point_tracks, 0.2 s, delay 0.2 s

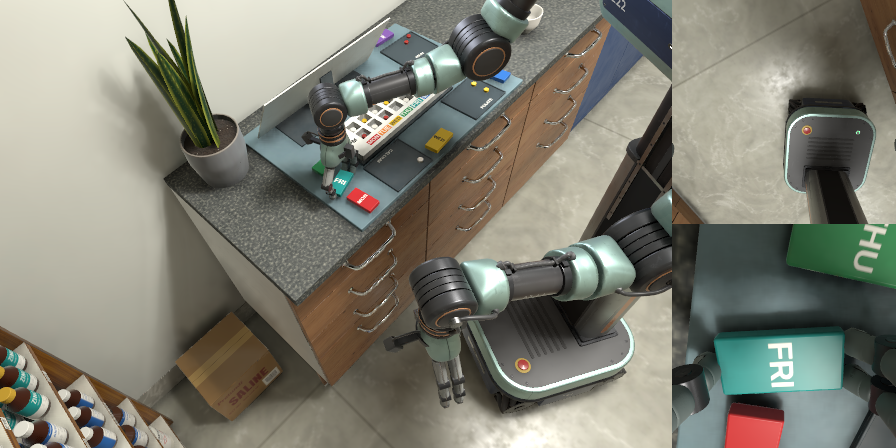R 12 -105 1148, 12 56 82, 46 -76 46, 67, tips 0 -44 146, 12 40 147, -12 40 146. L 165 218 794, 13 56 82, -25 -78 57, 126, tips 0 75 145, 12 -74 147, -12 -74 147. Base. Camera 918, -13 -56 -82
0: (333.5, 144.9, 1.049)
1: (331.5, 192.9, 1.128)
2: (347.9, 166.7, 1.167)
3: (0.000, -0.044, 0.146)
4: (0.012, 0.040, 0.147)
5: (-0.012, 0.040, 0.146)
10: (437.2, 326.3, 0.696)
11: (418.7, 314.7, 0.836)
12: (450.8, 397.1, 0.753)
13: (0.000, 0.075, 0.145)
14: (0.012, -0.074, 0.147)
15: (-0.012, -0.074, 0.147)
base: (0.000, 0.000, 0.000)

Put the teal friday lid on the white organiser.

0: (333.0, 131.5, 1.025)
1: (332.8, 179.2, 1.106)
2: (346.0, 157.3, 1.140)
3: (0.000, -0.029, 0.144)
4: (0.012, 0.028, 0.146)
5: (-0.012, 0.028, 0.145)
